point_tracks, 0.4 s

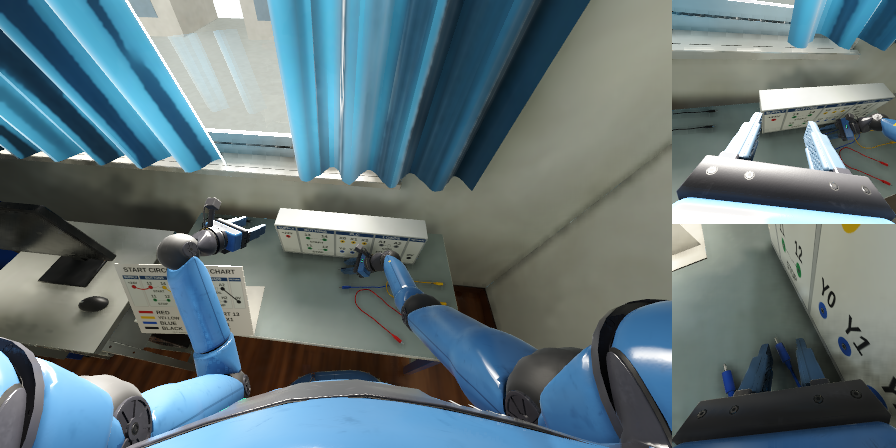R 45 188 1012, -71 23 66, 29 -76 58, 34. L -249 5 686, 35 -24 91, 91 34 -26, 60. Base. Camera 940, 0 -61 -79
0: (367.4, 262.7, 0.932)
1: (343.6, 271.5, 0.996)
2: (347.0, 260.7, 1.027)
10: (218.2, 236.4, 0.577)
11: (262.0, 229.3, 0.675)
12: (240.0, 220.1, 0.696)
base: (0.000, 0.000, 0.000)

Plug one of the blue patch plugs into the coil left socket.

0: (366.8, 263.5, 0.936)
1: (343.2, 272.1, 1.000)
2: (346.5, 261.3, 1.032)
10: (218.2, 236.4, 0.577)
11: (262.0, 229.3, 0.675)
12: (240.1, 220.2, 0.696)
